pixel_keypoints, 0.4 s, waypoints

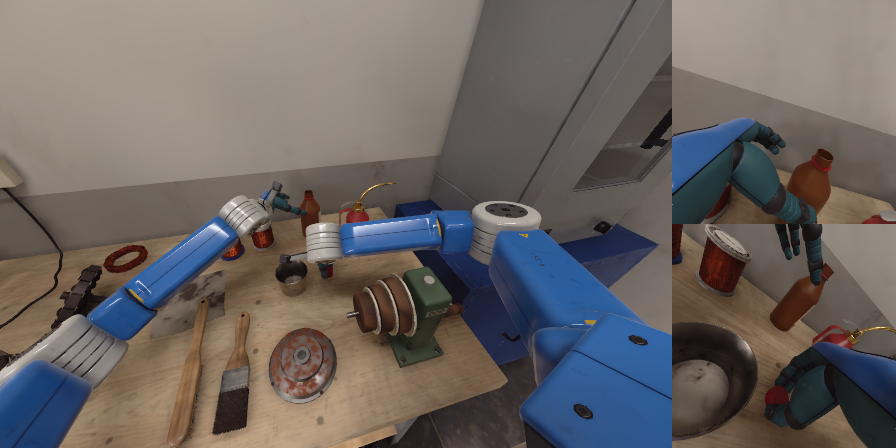R -29 129 644, 0 79 61, 10 -61 79, 27, tips 15 25 125, 21 66 125, 4 67 126. L -130 -58 685, 66 10 75, 63 47 -62, 88, tips 15 4 124, 21 -99 125, 4 -98 125. Base. Camera 1413, 0 -80 -61

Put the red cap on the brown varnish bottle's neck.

R488505470488561484489549464t501516496i499492498m500494498 L421460500467483496447459504t500500500i500500500m500500500 B500500500
